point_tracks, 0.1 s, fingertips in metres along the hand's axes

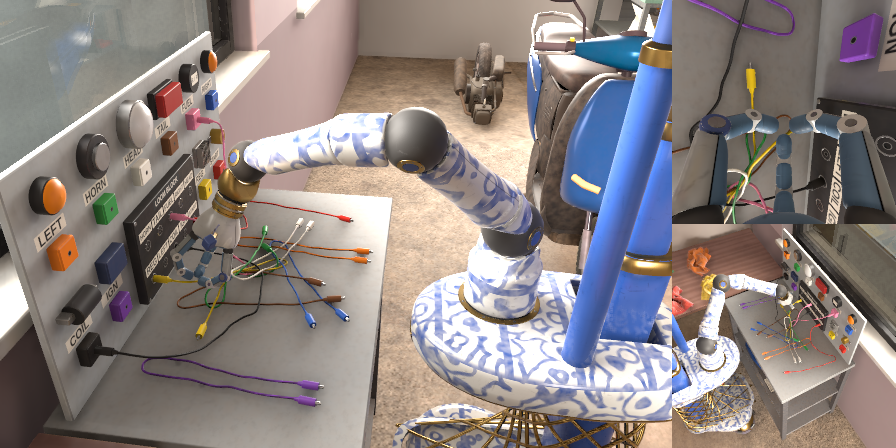R -265 105 1105, -44 86 25, -78 -51 37, 14, tips 0 -15 133, 13 8 133, -13 8 132. Base. Camera 742, 1 -86 -51
0: (219.1, 223.9, 1.075)
1: (200.7, 283.7, 1.099)
2: (188.0, 273.8, 1.112)
3 thumb: (0.000, -0.015, 0.133)
4 index: (0.013, 0.008, 0.133)
5 middle: (-0.013, 0.008, 0.132)
base: (0.000, 0.000, 0.000)

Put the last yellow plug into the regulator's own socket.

0: (218.7, 225.8, 1.085)
1: (208.6, 288.8, 1.100)
2: (191.6, 282.3, 1.104)
3 thumb: (0.000, -0.016, 0.133)
5 middle: (-0.013, 0.007, 0.133)
